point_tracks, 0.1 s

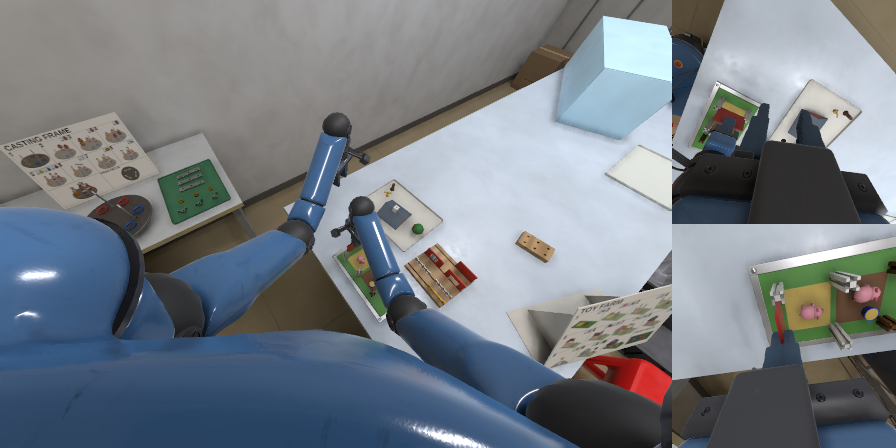R 77 70 871, 0 53 85, 56 70 -44, 3. L 13 -166 808, 5 43 90, 53 -78 34, 36. Base. Camera 893, 0 -53 -85
0: (357.5, 224.9, 0.769)
1: (353.1, 238.8, 0.876)
2: (356.7, 243.2, 0.866)
10: (337.5, 153.5, 0.700)
11: (342.7, 171.7, 0.818)
12: (334.5, 182.7, 0.799)
base: (0.000, 0.000, 0.000)

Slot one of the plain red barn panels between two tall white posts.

0: (356.9, 228.6, 0.791)
1: (352.9, 241.9, 0.897)
2: (355.9, 245.7, 0.888)
10: (337.6, 153.5, 0.700)
11: (342.8, 171.7, 0.818)
12: (334.6, 182.7, 0.799)
